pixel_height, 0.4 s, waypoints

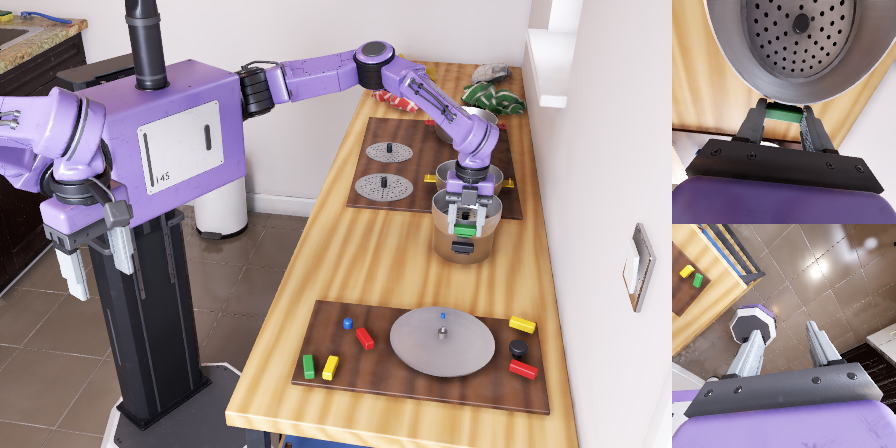R -305 513 713, 0 100 0, -59 0 -81, 60. L 280 753 1224, 0 100 -1, 98 0 -20, 47. Base. Camera 871, 0 52 85, 100 0 0

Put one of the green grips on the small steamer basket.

R100274358 L464226119501499500513 B500500500
